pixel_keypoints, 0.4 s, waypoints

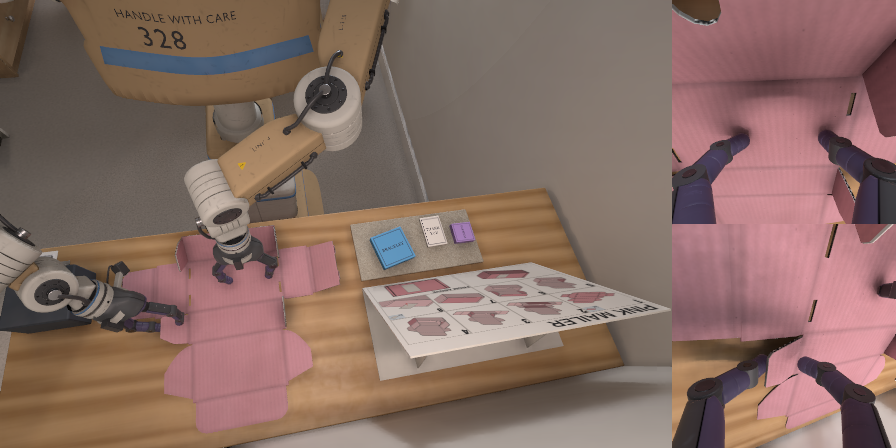R -339 203 679, 38 49 79, 91 -37 -21, 26, tips 0 -21 146, 0 21 146. L -191 115 735, -4 57 82, 98 -12 14, 68, tips 0 42 146, 0 -42 147. Base. Camera 754, 7 -38 -92

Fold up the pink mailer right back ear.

R291614470333647476354636473t500500500i500501499 L404538521436573519391583518t500502501i500489502 B500500500
